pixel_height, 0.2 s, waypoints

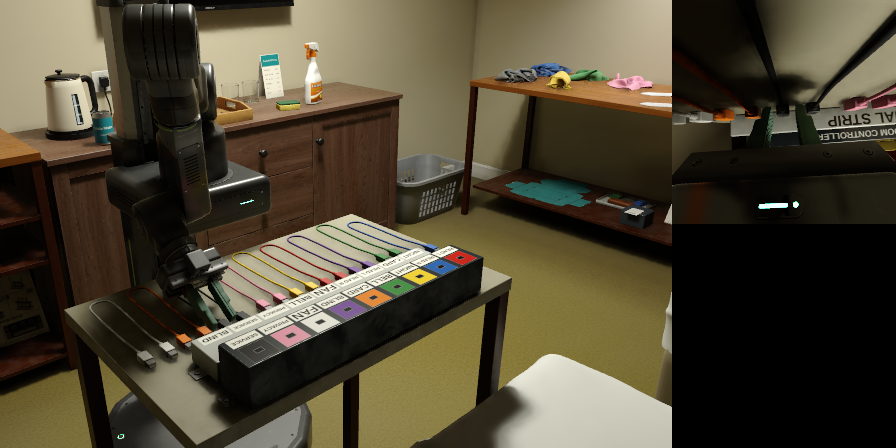R -197 550 929, 57 58 -59, 72 0 69, 28. Base. Camera 566, 0 38 93, 100 0 0

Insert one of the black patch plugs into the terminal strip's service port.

R219316016500500500472
